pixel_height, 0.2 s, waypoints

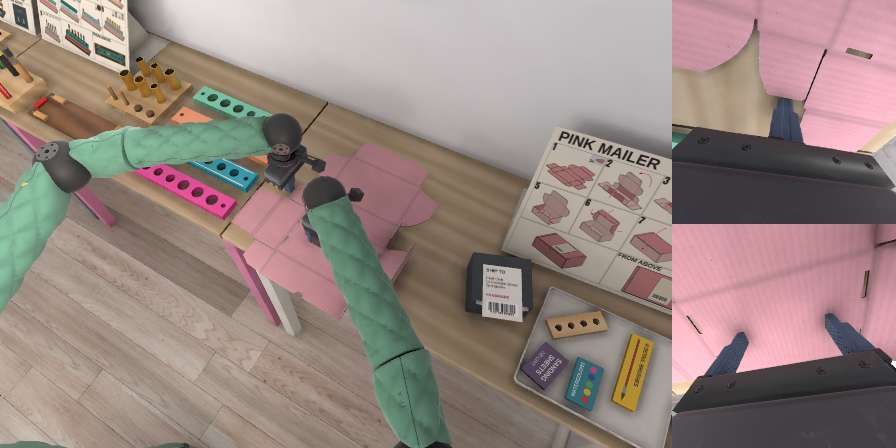R -69 944 501, 0 100 0, 84 0 -54, 107. L -181 946 683, -8 100 4, -54 0 -84, 0. Base. Camera 959, -6 86 51, 100 7 0

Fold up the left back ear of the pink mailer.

R332250000498500498501 L291187013500500500500 B500500500
